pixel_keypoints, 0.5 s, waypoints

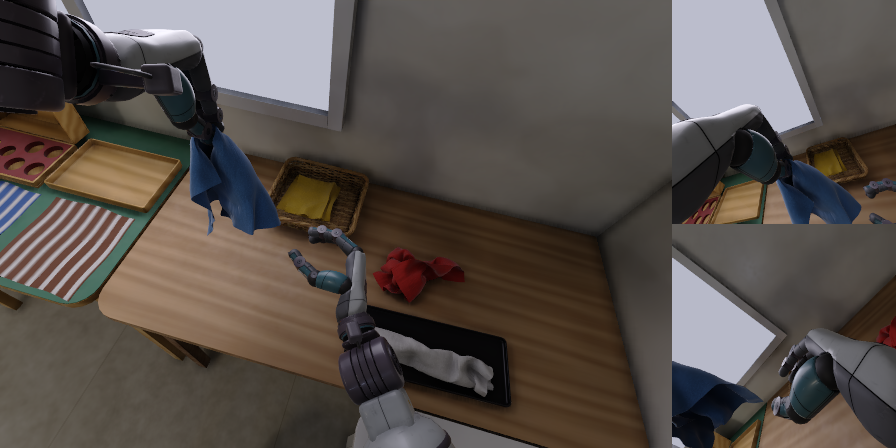R -56 43 644, -81 -46 37, 59 -63 50, 37, tips 21 29 153, 30 87 154, 6 87 154. L -173 -133 445, 7 39 92, -7 92 -39, 0, tips 21 -47 154, 29 -64 155, 6 -61 154. Base. Camera 777, 7 -58 -81

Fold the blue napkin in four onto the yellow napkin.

R521578500460548498481516502t500500500m500500500 L322235500370363498374342502t502482494i500513495m500504498 B500500500
